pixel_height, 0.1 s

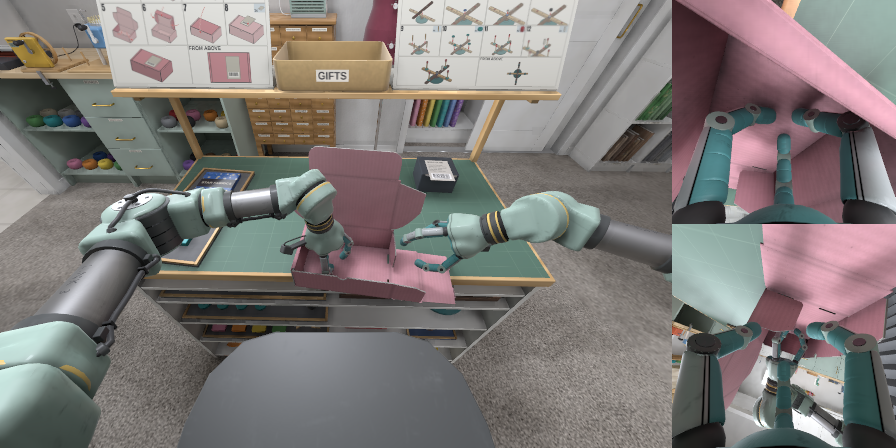R 183 451 363, -70 67 27, -41 -6 -91, 59, tips 0 -38 147, 32 19 146, -32 18 146. L -12 533 382, 14 99 7, -80 7 60, 29, tips 0 18 140, 16 -9 141, -26 -15 146. Base. Head 0 46. Camera 546, 0 72 69, 100 0 0

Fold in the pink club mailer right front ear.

R427249111511481496507t500497500i504502500m498502500 L330264000498500499516t500512506i510494505m500500500 B500500500 E500500
